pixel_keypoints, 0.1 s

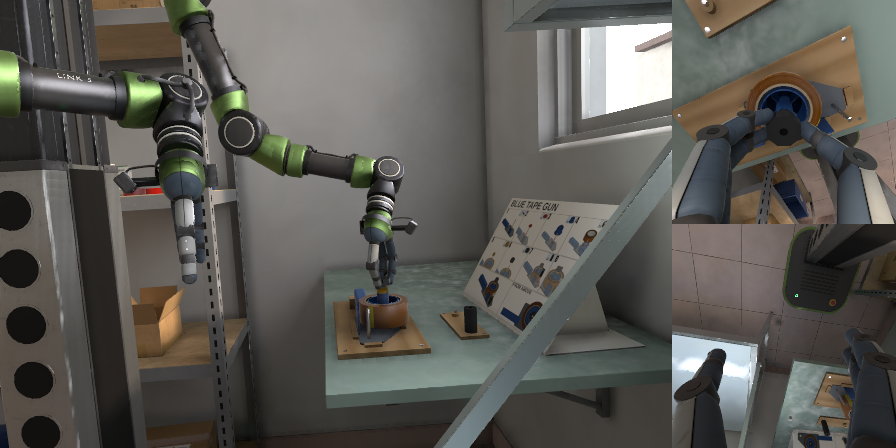R -201 52 592, 6 99 10, -29 -7 95, 126, tips 0 -75 146, 12 74 147, -12 74 147. L 102 122 948, 7 99 10, -45 12 -88, 27, tips 0 23 145, 12 -20 146, -12 -21 146. Base. Camera 338, -6 -99 -10

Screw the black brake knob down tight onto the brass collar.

R347425500 L541501501539583514550578488t500472488i500520492m500522491 B500500500
